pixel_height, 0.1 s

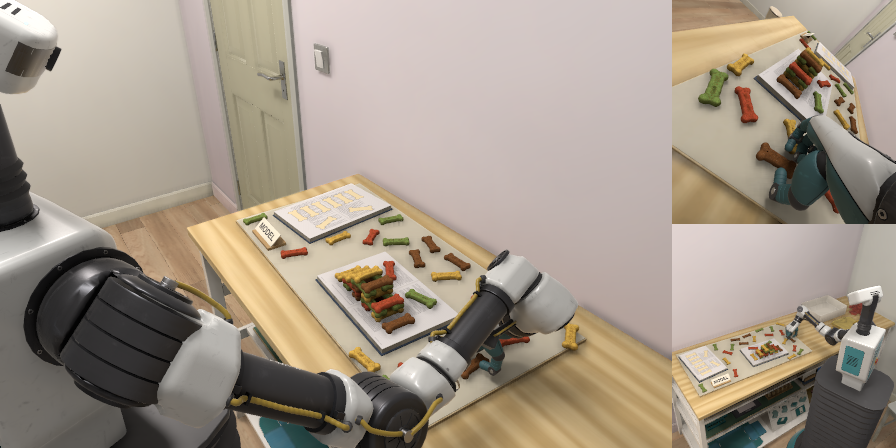R 222 712 686, 0 100 -1, -57 1 82, 15, tips 17 26 107, 17 68 108, 6 43 74, -9 40 66, -21 39 60. Base. Camera 734, -2 51 86, 100 5 0

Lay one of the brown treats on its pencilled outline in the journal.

R473368007500499500500t500500500i499500500m500500500r500500499l500500500 B500500500
